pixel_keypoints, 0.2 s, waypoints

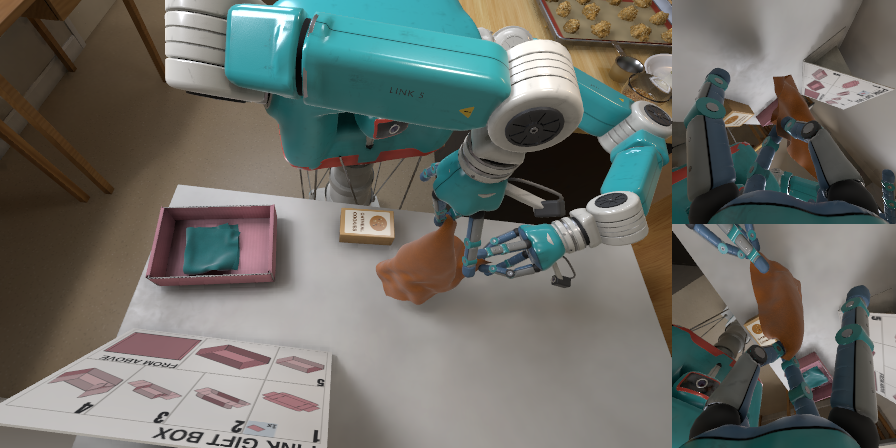R 156 -9 466, -5 46 88, -97 19 -15, 0, tips 0 -5 124, 83 0 119, 0 3 127, -75 0 122. L 277 75 604, -84 40 36, 21 87 -45, 0, tips 0 5 124, 75 0 122, 0 -7 124, -82 0 119. Base. Camera 1488, 5 -46 -88

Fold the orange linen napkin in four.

R637411515610484513595491510t500517490i502500499m500473483r500500500 L724518466654562489651546489t500484491i500500500m500523485r498500498 B500500500
